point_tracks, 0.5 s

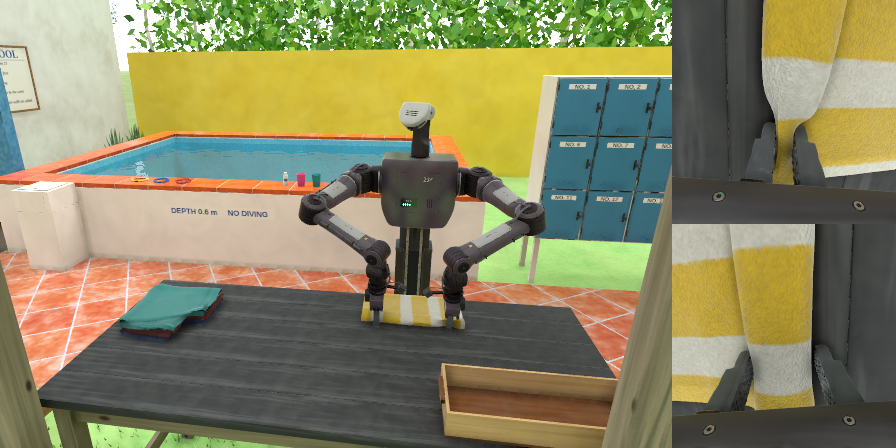R 152 340 1663, 4 86 52, -15 52 -84, 52. L 407 356 1619, 4 83 55, 15 -55 82, 13. Base. Camera 898, -1 -94 -34
0: (376.4, 289.6, 1.601)
1: (376.7, 308.2, 1.694)
2: (375.4, 321.7, 1.633)
10: (451.3, 297.0, 1.553)
11: (447.7, 318.4, 1.633)
12: (448.3, 325.1, 1.605)
base: (0.000, 0.000, 0.000)

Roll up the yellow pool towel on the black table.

0: (376.1, 292.3, 1.592)
1: (376.5, 310.6, 1.684)
2: (375.2, 322.9, 1.632)
10: (451.4, 297.5, 1.553)
11: (447.8, 319.1, 1.632)
12: (448.3, 325.4, 1.606)
